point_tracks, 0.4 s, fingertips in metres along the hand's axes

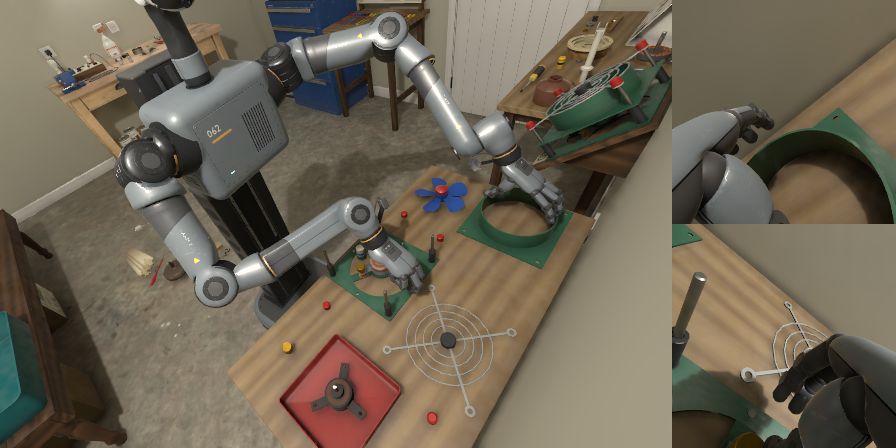R 170 137 773, 21 67 72, 71 40 -58, 30, tips 15 27 122, 26 74 124, 6 74 124, -13 40 67. L 482 -44 819, 20 67 72, -71 -41 58, 96, tips 17 37 106, 32 -130 107, 6 -131 107, -20 -131 104. Base. Camera 731, -20 -66 -72
0: (400.0, 248.4, 0.687)
1: (394.5, 272.5, 0.788)
2: (411.1, 282.6, 0.759)
3 thumb: (0.015, 0.027, 0.122)
4 index: (0.026, 0.074, 0.124)
5 middle: (0.006, 0.074, 0.124)
6 ring: (-0.013, 0.040, 0.067)
10: (527.5, 170.8, 0.733)
11: (494.3, 198.5, 0.853)
12: (540.1, 214.9, 0.786)
13 thumb: (0.017, 0.037, 0.106)
14 index: (0.032, -0.130, 0.107)
15 middle: (0.006, -0.131, 0.107)
16 ring: (-0.020, -0.131, 0.104)
base: (0.000, 0.000, 0.000)

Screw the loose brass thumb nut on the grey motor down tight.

0: (397.8, 239.7, 0.705)
1: (391.3, 263.7, 0.807)
2: (410.1, 274.7, 0.774)
3 thumb: (0.016, 0.019, 0.124)
10: (527.7, 169.9, 0.735)
11: (494.5, 197.7, 0.855)
12: (540.3, 214.0, 0.788)
13 thumb: (0.017, 0.037, 0.107)
15 middle: (0.006, -0.130, 0.108)
16 ring: (-0.021, -0.131, 0.104)
base: (0.000, 0.000, -0.001)
